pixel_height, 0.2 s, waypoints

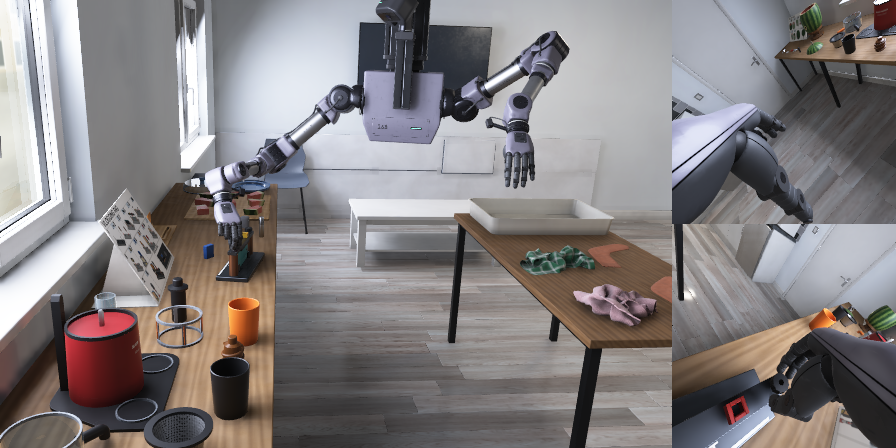R -322 618 1851, -2 100 1, 49 2 -87, 31, tips 15 24 124, 23 70 125, 5 70 126, -11 40 66, -27 37 59. L 515 337 1676, 0 100 0, 16 0 99, 96, tips 15 12 123, 26 -105 124, 5 -106 125, -16 -106 122, -40 -102 103. Base. Camera 743, 1 28 96, 100 -3 0

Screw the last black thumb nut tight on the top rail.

R232242126501443498500t500501500i500500500m500500500r500500500l500500500 L509178406 B500500500
